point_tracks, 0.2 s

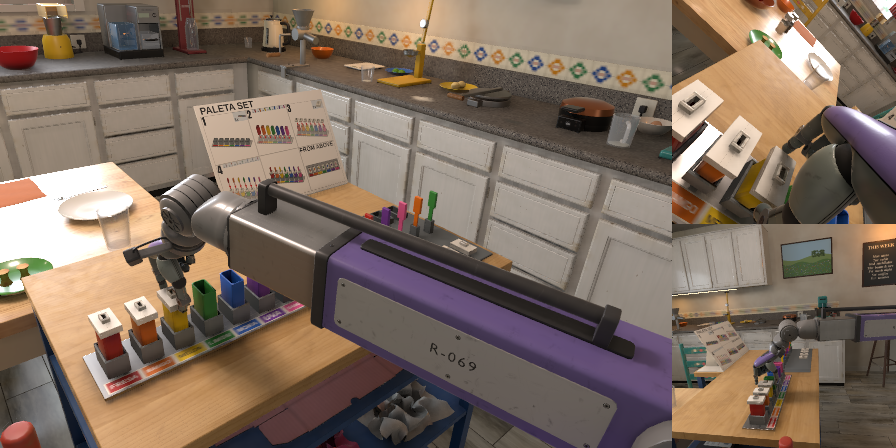R -272 116 815, 1 88 48, -64 -36 68, 34, tips 16 10 122, 16 86 123, 7 32 70, -7 28 65, -17 31 56. Base. Camera 589, 4 -89 -46
0: (158.5, 229.8, 0.757)
1: (178.5, 300.0, 0.797)
2: (165.1, 285.2, 0.833)
3: (0.016, 0.010, 0.122)
4: (0.016, 0.086, 0.123)
5: (0.007, 0.032, 0.070)
6: (-0.007, 0.028, 0.065)
7: (-0.017, 0.031, 0.056)
base: (0.000, 0.000, 0.000)

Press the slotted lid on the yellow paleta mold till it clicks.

0: (158.5, 229.8, 0.757)
1: (178.8, 300.4, 0.796)
2: (164.8, 285.0, 0.834)
3: (0.016, 0.009, 0.122)
5: (0.007, 0.034, 0.079)
6: (-0.008, 0.029, 0.070)
7: (-0.018, 0.031, 0.065)
